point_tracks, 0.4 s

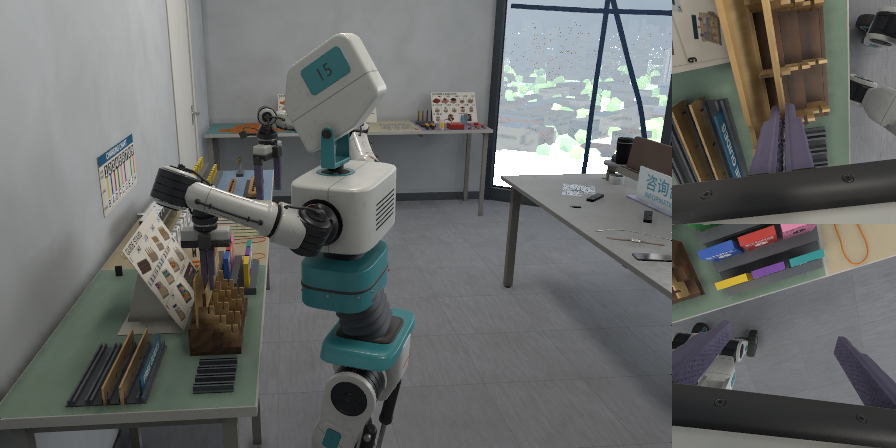R -230 -113 2109, 0 95 31, 34 -29 89, 128. L -353 170 1705, 0 95 30, 100 -2 8, 4. Base. Camera 864, 0 -95 -31
0: (267.0, 155.7, 2.072)
1: (258.5, 195.5, 2.043)
2: (277.5, 185.1, 2.175)
10: (205.6, 243.3, 1.668)
11: (212.5, 283.8, 1.706)
12: (203.9, 284.1, 1.704)
base: (0.000, 0.000, 0.000)

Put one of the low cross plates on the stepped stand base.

0: (267.0, 155.7, 2.072)
1: (258.5, 195.4, 2.043)
2: (277.5, 185.0, 2.175)
10: (205.8, 247.1, 1.671)
11: (211.9, 287.5, 1.708)
12: (204.6, 287.6, 1.707)
